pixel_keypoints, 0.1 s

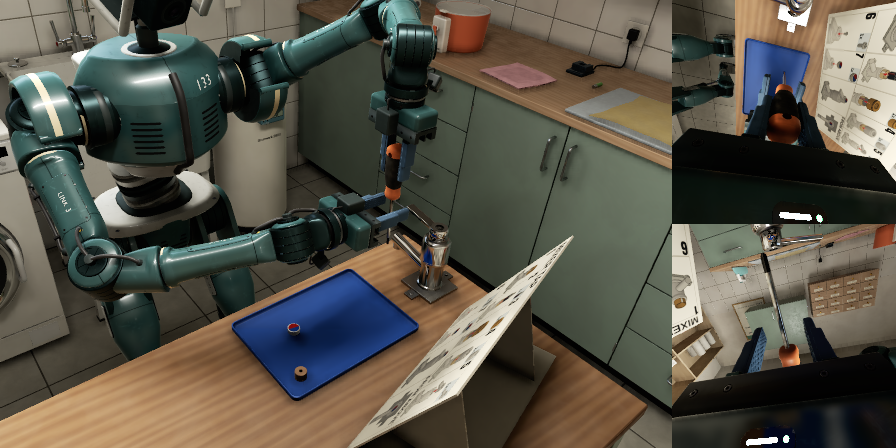R 96 -30 1037, 79 -27 55, -60 -48 64, 50. L 101 -94 992, -6 83 56, 61 48 -63, 32. Base. Camera 821, 5 -82 -57

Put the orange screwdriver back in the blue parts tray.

R500501500558479513547467488 L567317500567425502549408498 B500500500
